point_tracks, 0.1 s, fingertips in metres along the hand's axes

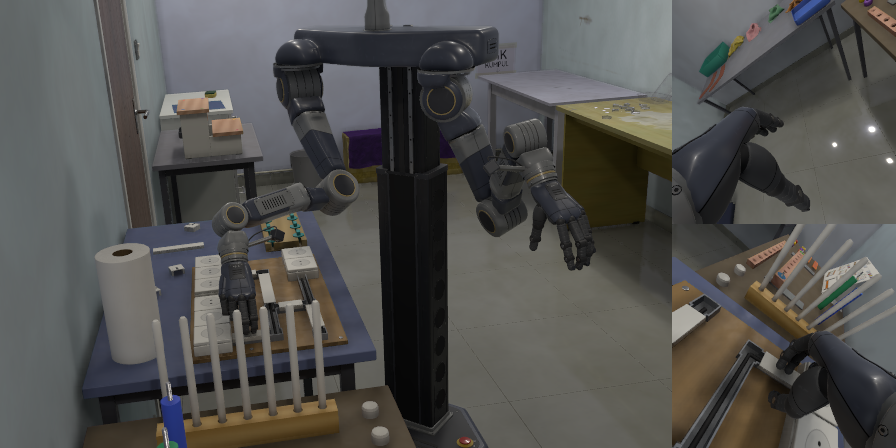R -189 219 1645, 6 96 29, 17 27 -95, 31, tips 15 22 124, 23 67 123, 6 68 123, -10 40 66, -22 39 59. L 420 58 1468, 6 95 32, -42 -27 87, 96, tips 15 12 123, 21 -106 124, 4 -106 125, -13 -107 122, -28 -104 102. Base. Camera 772, -6 -94 -33
0: (242.5, 272.2, 1.610)
1: (247.2, 319.6, 1.669)
2: (248.7, 328.9, 1.621)
3 thumb: (0.015, 0.022, 0.124)
4 index: (0.023, 0.067, 0.123)
5 middle: (0.006, 0.068, 0.123)
6 ring: (-0.010, 0.040, 0.066)
7 little: (-0.022, 0.039, 0.059)
10: (554.6, 193.7, 1.430)
11: (532.9, 244.3, 1.518)
12: (572.9, 262.6, 1.418)
13 thumb: (0.015, 0.012, 0.123)
14 index: (0.021, -0.106, 0.124)
15 middle: (0.004, -0.106, 0.125)
16 ring: (-0.013, -0.107, 0.122)
17 little: (-0.028, -0.104, 0.102)
base: (0.000, 0.000, 0.000)

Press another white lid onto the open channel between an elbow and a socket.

0: (243.2, 280.1, 1.617)
1: (247.5, 325.0, 1.683)
2: (249.5, 336.6, 1.630)
3 thumb: (0.015, 0.021, 0.124)
4 index: (0.023, 0.074, 0.126)
5 middle: (0.006, 0.073, 0.126)
6 ring: (-0.010, 0.040, 0.065)
7 little: (-0.021, 0.039, 0.059)
10: (554.3, 194.0, 1.428)
11: (532.7, 244.5, 1.517)
12: (572.7, 262.9, 1.417)
